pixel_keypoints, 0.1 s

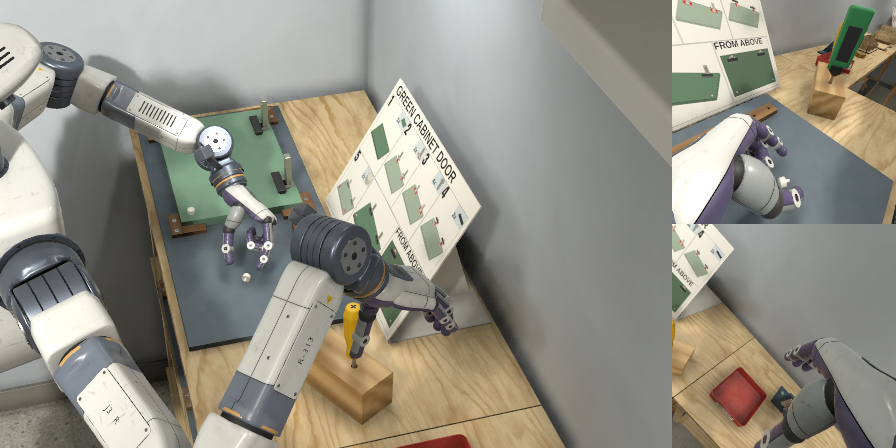R 77 141 1418, 0 79 61, 86 -32 40, 96, tips 15 -12 123, 21 106 124, 4 106 125, -13 107 122, -28 104 102. L -163 65 1982, -18 98 -10, -97 -16 21, 26, tips 15 -19 124, 15 -75 126, 6 -44 74, -10 -40 66, -21 -39 60. Base. Camera 1328, 0 -79 -61

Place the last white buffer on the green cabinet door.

R561554500 L421456500395549500422557500t500501500i500500500m500500500r500500500l500500500 B500500500
